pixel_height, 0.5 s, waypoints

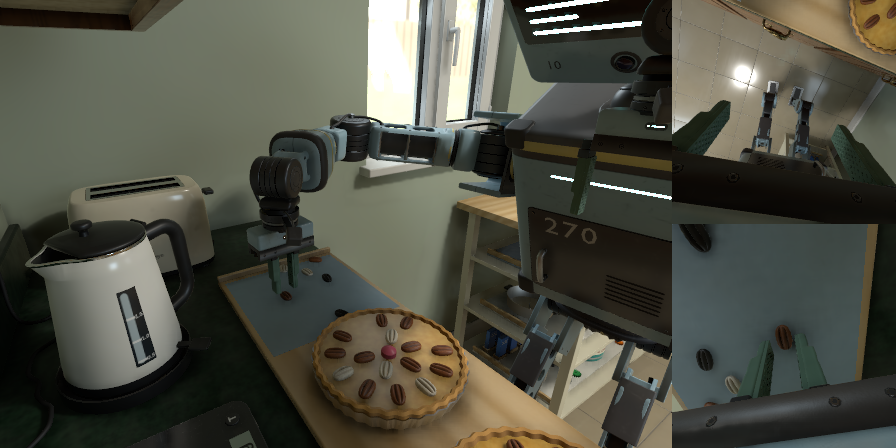R -102 370 623, 0 100 1, -81 1 -59, 25. L 352 162 417, 0 100 0, -63 0 78, 110. Base. Camera 413, 0 37 93, 100 1 0

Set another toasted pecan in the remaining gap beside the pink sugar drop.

R284290025500498500500 L633216251 B500500500
